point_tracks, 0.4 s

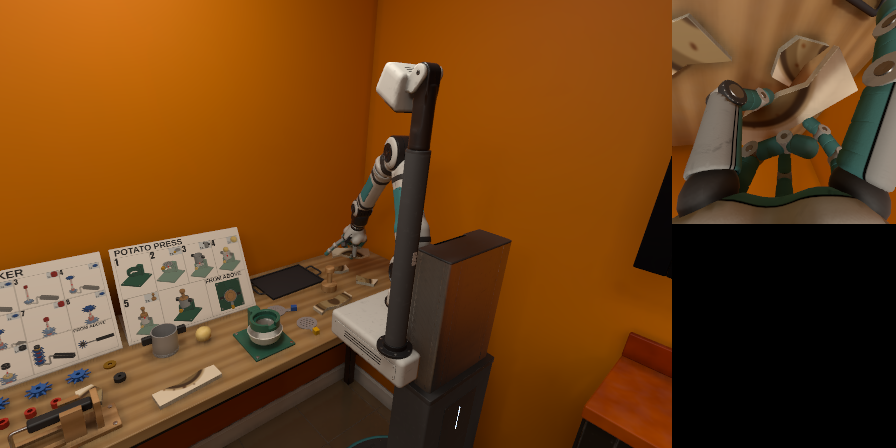R 66 120 1649, -15 73 67, -5 -68 73, 53, tips 0 -32 146, 112 -37 129, 19 28 148, -21 31 148, 20 6 93. Base. Camera 767, 5 -94 -34
0: (355.0, 230.7, 1.569)
1: (350.7, 256.3, 1.623)
2: (349.3, 244.1, 1.676)
3: (0.000, -0.032, 0.146)
4: (0.112, -0.037, 0.129)
5: (0.019, 0.028, 0.148)
6: (-0.021, 0.031, 0.148)
7: (0.020, 0.006, 0.093)
base: (0.000, 0.000, 0.000)

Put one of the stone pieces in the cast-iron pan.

0: (338.4, 231.9, 1.509)
1: (334.4, 255.0, 1.581)
2: (327.5, 244.9, 1.608)
3: (0.000, -0.021, 0.142)
5: (0.014, 0.018, 0.145)
6: (-0.018, 0.024, 0.146)
7: (0.020, 0.007, 0.093)
